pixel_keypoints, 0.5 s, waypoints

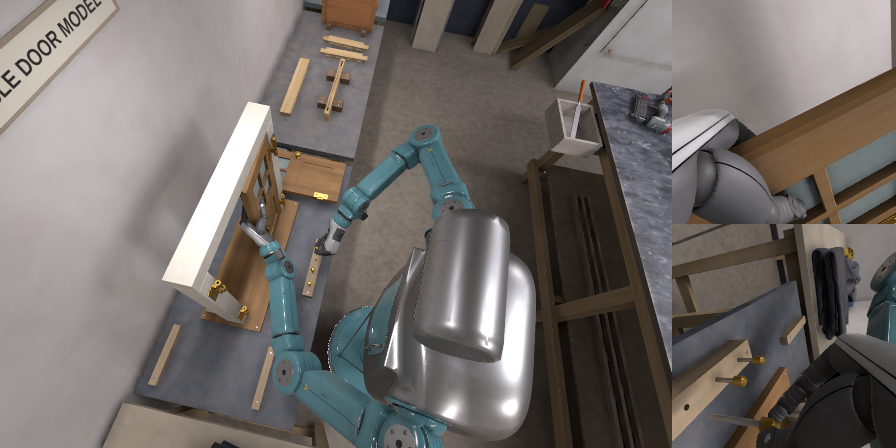R -63 84 1022, -64 29 71, -10 89 -45, 2, tips 15 33 124, 16 56 126, 6 44 65. L -230 -71 887, 19 -98 8, 98 19 1, 0, tips 14 -40 124, 21 -51 125, 6 -52 125. Base. Camera 1098, 7 -44 -89

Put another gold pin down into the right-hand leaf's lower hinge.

R494475492472489490471493495t501508498i501492497m500500499 L414522498425463497419461497t508465480i497525486m499512493 B500500500
